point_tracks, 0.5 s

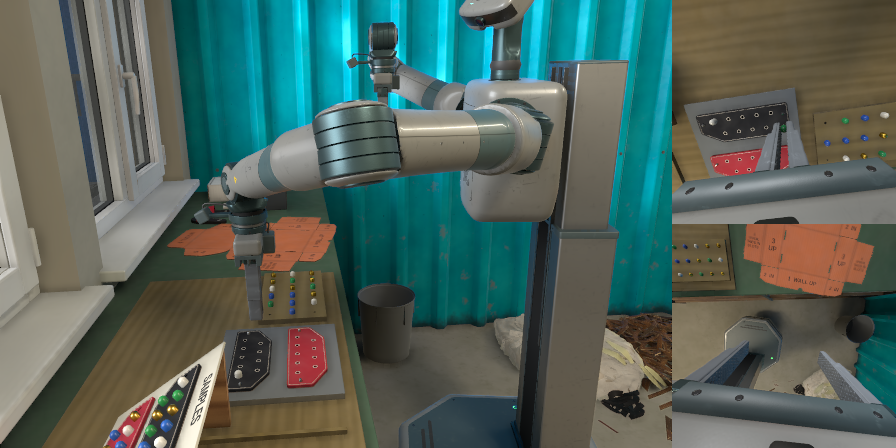R 132 -251 1488, 3 96 29, 10 -30 95, 128. L -154 169 1029, 3 95 30, -7 -30 95, 11. Base. Camera 537, -3 -96 -29
0: (382.1, 89.2, 1.453)
1: (381.8, 137.1, 1.418)
2: (382.6, 129.9, 1.558)
10: (250.4, 252.0, 0.993)
11: (255.8, 306.5, 1.043)
12: (254.7, 313.7, 1.014)
base: (0.000, 0.000, 0.000)

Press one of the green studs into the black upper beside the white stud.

0: (382.1, 89.2, 1.452)
1: (381.7, 137.1, 1.417)
2: (382.6, 129.9, 1.558)
10: (232.3, 281.1, 0.888)
11: (238.9, 341.9, 0.933)
12: (237.7, 347.9, 0.913)
